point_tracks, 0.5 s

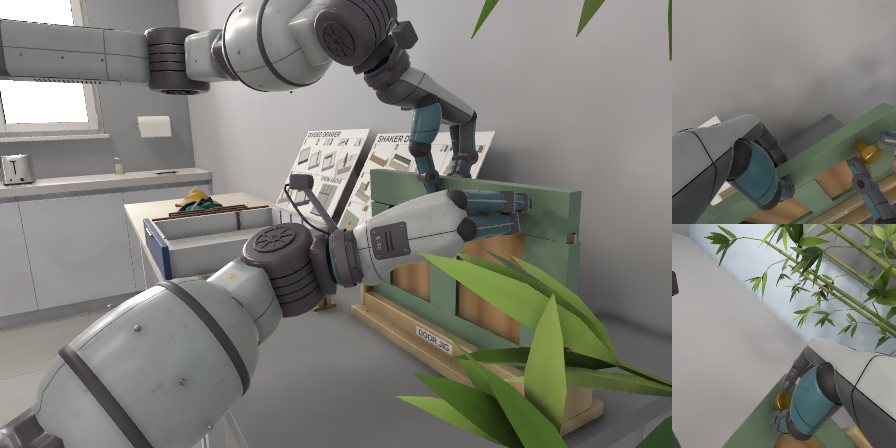R 185 -16 511, 87 -14 47, 45 -13 -88, 19, tips 21 30 153, 23 85 155, 9 54 92. L 156 -56 644, 8 98 19, -88 16 -45, 14, tips 21 -39 153, 29 -74 155, 6 -74 154. Base. Camera 342, -4 -98 -21
0: (413.8, 223.8, 0.454)
1: (483.6, 212.0, 0.528)
2: (510.3, 206.4, 0.493)
3: (0.021, 0.030, 0.153)
4: (0.023, 0.085, 0.155)
5: (0.009, 0.054, 0.092)
10: (440.0, 98.1, 0.621)
11: (433.9, 185.4, 0.636)
12: (452.3, 182.5, 0.651)
13: (0.021, -0.039, 0.153)
14: (0.029, -0.074, 0.155)
15: (0.006, -0.074, 0.154)
base: (0.000, 0.000, 0.000)

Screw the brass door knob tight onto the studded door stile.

0: (413.6, 226.9, 0.455)
1: (488.4, 222.1, 0.524)
2: (503.4, 198.8, 0.500)
3: (0.020, 0.031, 0.153)
4: (0.023, 0.079, 0.155)
10: (439.8, 98.2, 0.621)
11: (437.5, 184.9, 0.639)
12: (448.3, 183.2, 0.648)
13: (0.024, -0.061, 0.146)
14: (0.029, -0.057, 0.148)
15: (0.006, -0.068, 0.151)
